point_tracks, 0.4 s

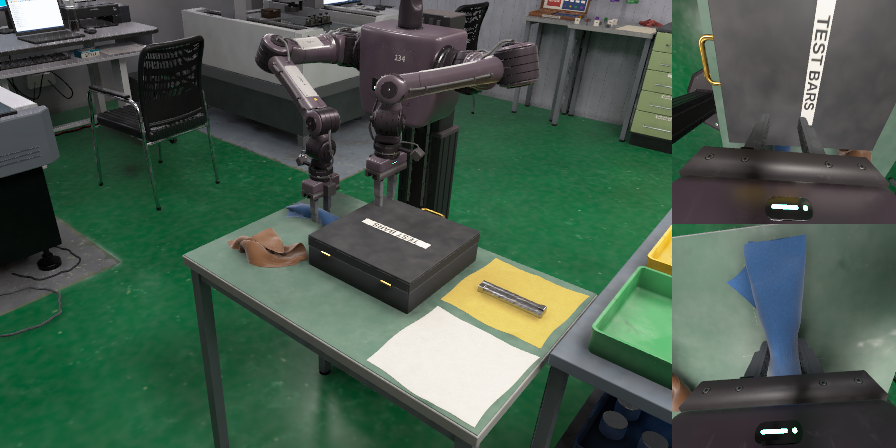R -44 -26 1658, -1 87 49, 68 -35 65, 39. L 126 -67 1469, -1 87 48, -68 35 -65, 40. Base. Camera 797, 1 -88 -48
0: (319.9, 176.7, 1.600)
1: (312.9, 217.6, 1.639)
2: (326.7, 210.8, 1.677)
10: (386.0, 153.9, 1.411)
11: (376.3, 200.8, 1.449)
12: (390.7, 193.4, 1.488)
base: (0.000, 0.000, 0.000)

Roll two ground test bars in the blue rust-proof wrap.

0: (319.8, 177.6, 1.601)
1: (310.8, 219.4, 1.635)
2: (328.7, 210.6, 1.684)
10: (386.0, 153.8, 1.411)
11: (376.3, 200.8, 1.450)
12: (390.7, 193.4, 1.488)
